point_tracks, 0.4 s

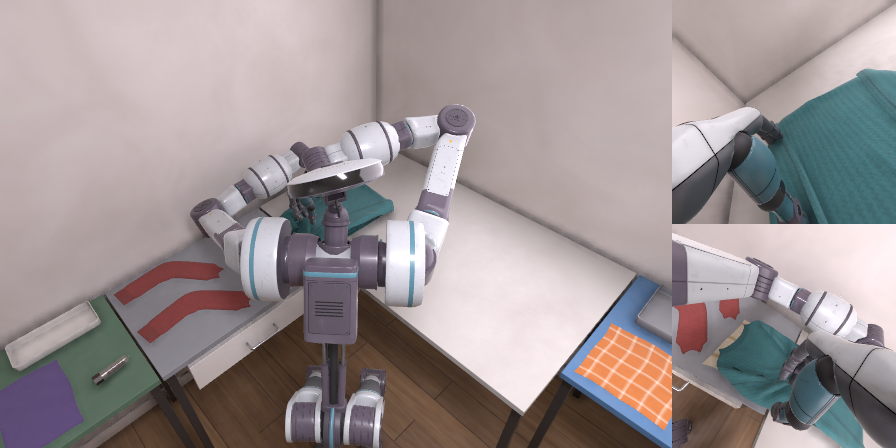R -102 -24 1585, 20 82 53, -65 -30 70, 40, tips 22 27 153, 30 88 155, 6 88 154. L -27 -167 2041, 6 73 68, -69 52 -50, 119, tips 21 14 152, 30 -130 153, 6 -131 154. Base. Camera 1292, -5 -75 -66
0: (297.2, 186.0, 1.521)
1: (310.8, 218.6, 1.564)
2: (300.3, 213.6, 1.606)
3: (0.022, 0.027, 0.153)
4: (0.030, 0.088, 0.155)
5: (0.006, 0.088, 0.154)
10: (327.0, 163.4, 1.960)
11: (317.8, 193.2, 2.006)
12: (339.6, 178.2, 2.076)
13: (0.021, 0.014, 0.152)
14: (0.030, -0.130, 0.153)
15: (0.006, -0.131, 0.154)
base: (0.000, 0.000, 0.000)

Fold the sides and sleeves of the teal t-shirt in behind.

0: (297.2, 186.0, 1.521)
1: (310.9, 218.6, 1.564)
2: (300.3, 213.6, 1.606)
4: (0.030, 0.089, 0.155)
10: (328.0, 164.2, 1.957)
11: (318.6, 193.9, 2.004)
12: (340.7, 179.1, 2.073)
13: (0.021, 0.014, 0.151)
